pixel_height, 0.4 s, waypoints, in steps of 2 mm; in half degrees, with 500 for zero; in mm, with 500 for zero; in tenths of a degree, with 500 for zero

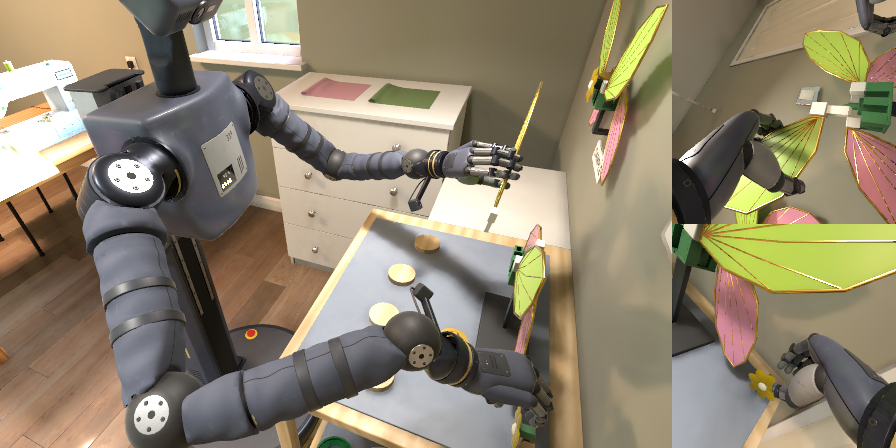R 241 566 307, 32 95 -2, 95 -32 -6, 21, tips 15 29 124, 21 64 125, 4 65 126, -12 66 122, -28 67 109. L 329 403 672, 92 9 -38, 22 69 69, 81, tips 15 3 124, 21 -93 126, 4 -93 125, -12 -98 121, -28 -90 109. Base. Camera 1500, -2 60 80, 100 4 0

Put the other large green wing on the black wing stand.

R517403463504523528501t500500501i500501500m500500499r500500500l501500500 L531183552491494491485t499492501i500503500m500502500r500502500l500498499 B500500500
